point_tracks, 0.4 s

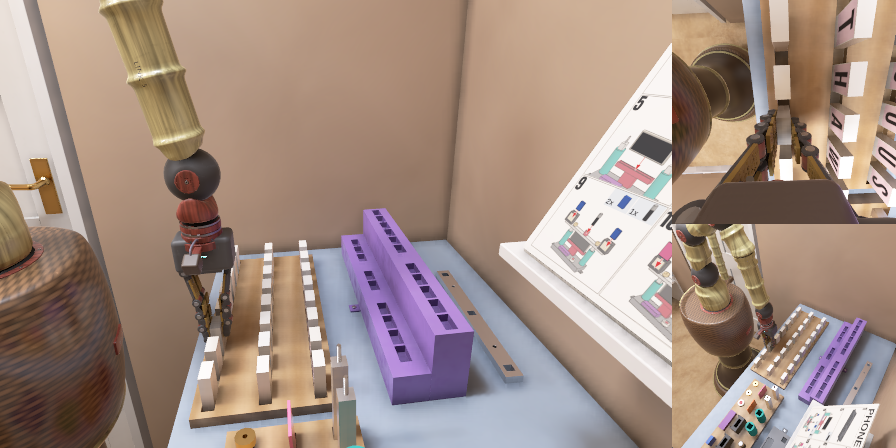R -212 181 735, 2 92 38, 99 -7 11, 17. Base. Camera 1303, -2 -93 -38
0: (206.4, 264.9, 0.690)
1: (205.3, 325.5, 0.733)
2: (226.6, 323.4, 0.737)
base: (0.000, 0.000, 0.000)

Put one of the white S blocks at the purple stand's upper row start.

0: (204.5, 240.3, 0.676)
1: (204.9, 303.4, 0.720)
2: (223.8, 301.6, 0.724)
